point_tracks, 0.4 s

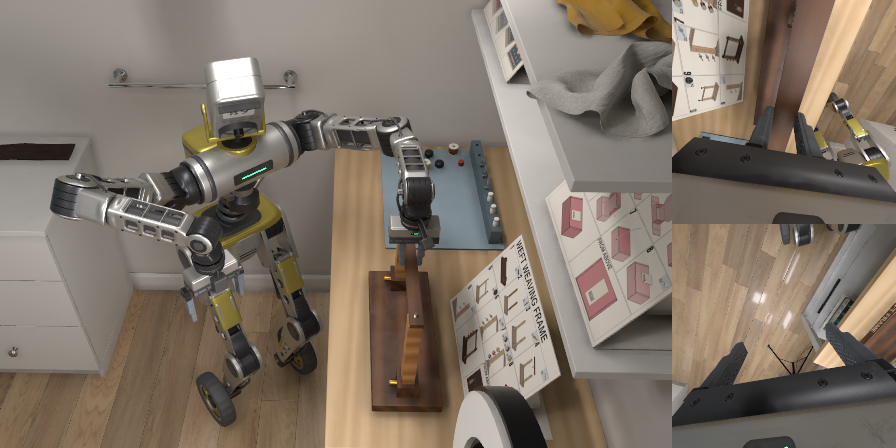R -267 175 1497, 0 73 68, 79 -42 45, 110. L 175 83 1564, 0 73 69, -100 -1 1, 29. Base. Camera 1437, 0 -73 -68
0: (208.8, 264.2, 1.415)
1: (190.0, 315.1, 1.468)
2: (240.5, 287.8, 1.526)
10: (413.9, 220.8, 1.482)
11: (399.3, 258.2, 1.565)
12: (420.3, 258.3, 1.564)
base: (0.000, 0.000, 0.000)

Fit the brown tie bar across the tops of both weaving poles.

10: (413.7, 221.4, 1.484)
11: (405.4, 258.8, 1.566)
12: (414.1, 258.9, 1.566)
